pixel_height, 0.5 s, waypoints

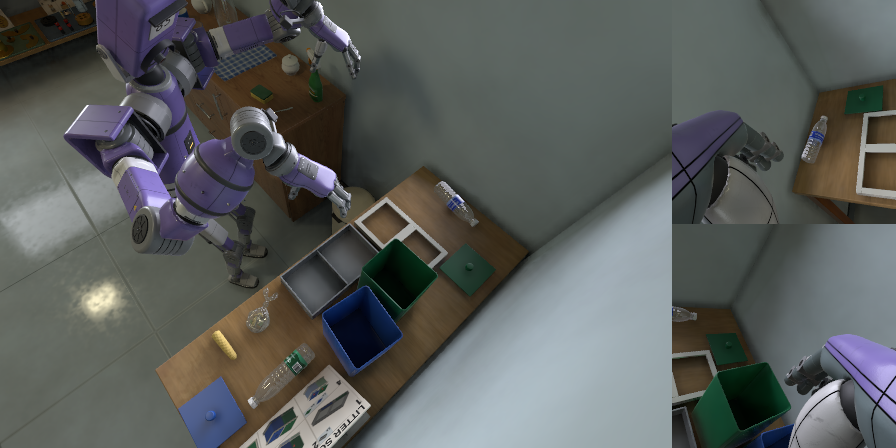R -26 603 393, 0 100 0, 99 0 -17, 96, tips 15 -12 123, 21 106 124, 4 106 125, -13 107 122. L 5 598 818, 0 100 0, -98 0 17, 96, tips 15 12 123, 21 -106 124, 4 -106 125, -13 -107 122. Base. Camera 1145, 2 88 48, 100 -2 0

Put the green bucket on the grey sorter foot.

R343217459496521491467t500521501i500479501m500479500r500478500 L333070547 B500500500
